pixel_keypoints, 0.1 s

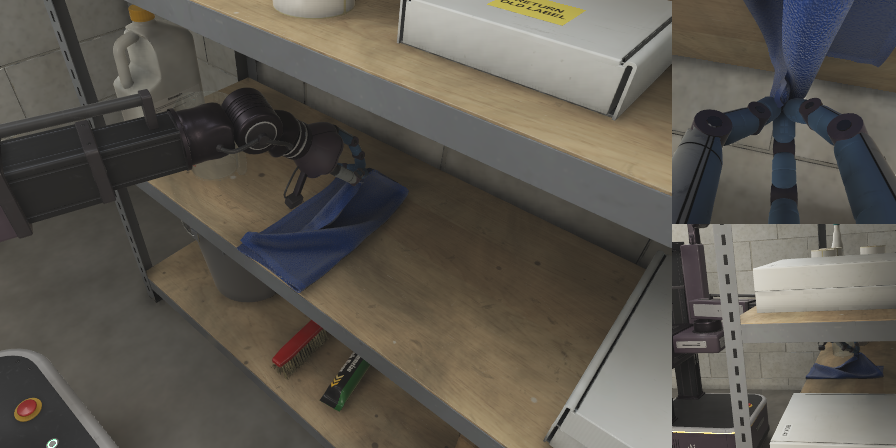R 37 -100 914, 63 18 76, -41 -75 52, 0, tips 0 -12 148, 7 4 148, -3 2 146. Camera 1176, 1 -74 -67

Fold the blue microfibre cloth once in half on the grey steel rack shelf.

R473381507520417507516405506t500512494i485491491m511494493
